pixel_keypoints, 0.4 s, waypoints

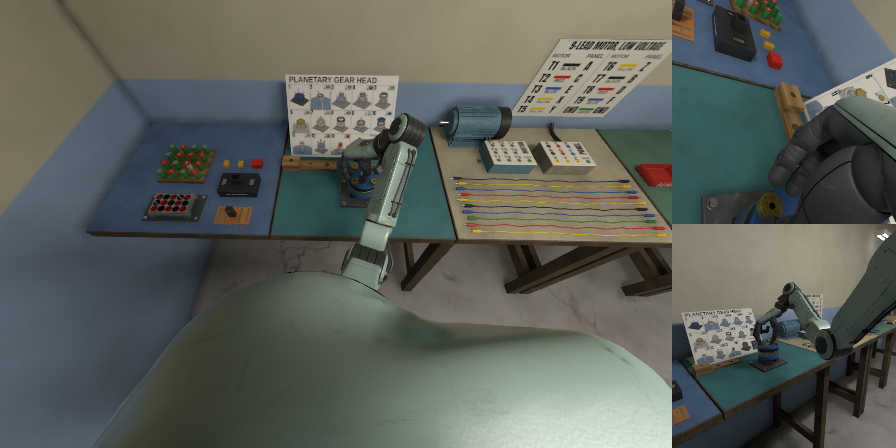R 65 -159 830, 0 51 86, -79 -53 32, 29, tips 19 32 149, 31 80 150, 8 80 150, -13 48 79. Base. Camera 1652, 0 -51 -86

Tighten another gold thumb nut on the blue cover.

R521392516523436516513428512t500500499i501500501m500500500r500500500 B500500500
